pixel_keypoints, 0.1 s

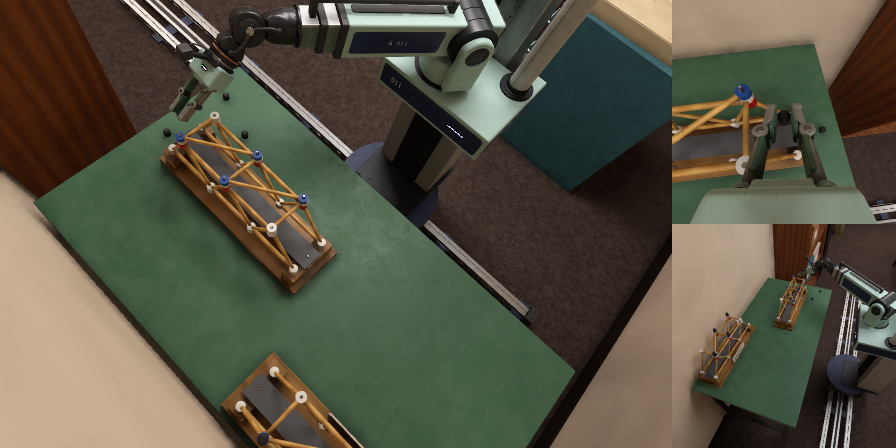R -335 -246 937, -68 68 28, -65 -73 21, 17. Base. Camera 1012, 12 -38 -92

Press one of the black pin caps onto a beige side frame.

R376269443346344445339335441 B500500500
